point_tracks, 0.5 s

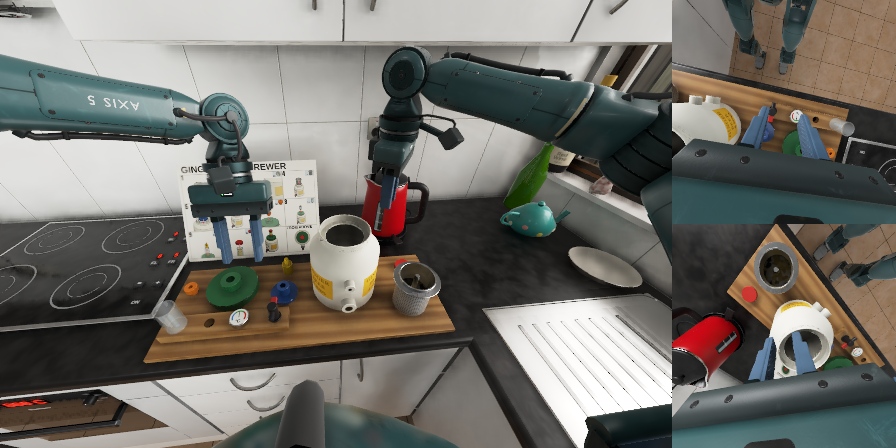R 105 -52 450, 0 79 61, -44 55 -71, 24. L -158 51 381, 3 95 30, -99 6 -9, 41. Base. Camera 534, 0 -79 -61
0: (396.9, 135.8, 0.377)
1: (390.0, 192.4, 0.466)
2: (384.0, 202.6, 0.434)
10: (230.3, 182.1, 0.346)
11: (223.6, 254.4, 0.379)
12: (260.2, 252.0, 0.384)
base: (0.000, 0.000, 0.000)

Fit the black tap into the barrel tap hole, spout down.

0: (354.3, 136.3, 0.433)
1: (350.2, 186.1, 0.524)
2: (353.1, 195.7, 0.490)
10: (257.8, 232.4, 0.441)
11: (247.8, 291.5, 0.454)
12: (278.2, 289.2, 0.459)
